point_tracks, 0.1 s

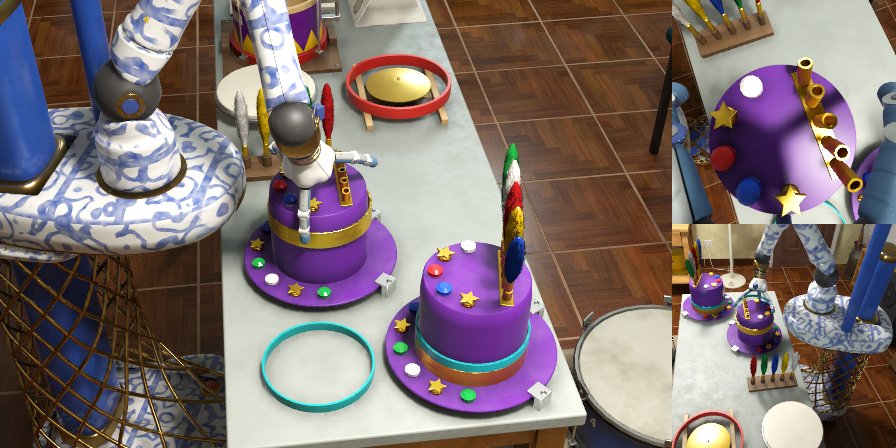R -32 -70 1775, 15 34 93, 74 58 -33, 142, tips 0 -104 131, 90 52 133, -92 53 131. Base. Camera 1260, -2 -77 -64
0: (305.8, 156.8, 1.663)
1: (284.4, 158.8, 1.802)
2: (351.3, 210.2, 1.748)
3: (0.000, -0.104, 0.131)
4: (0.090, 0.052, 0.133)
5: (-0.092, 0.053, 0.131)
base: (0.000, 0.000, 0.000)

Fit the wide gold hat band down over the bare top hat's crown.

0: (302.1, 174.2, 1.655)
1: (282.2, 162.4, 1.791)
2: (350.5, 216.6, 1.751)
3: (0.000, -0.105, 0.130)
5: (-0.089, 0.051, 0.134)
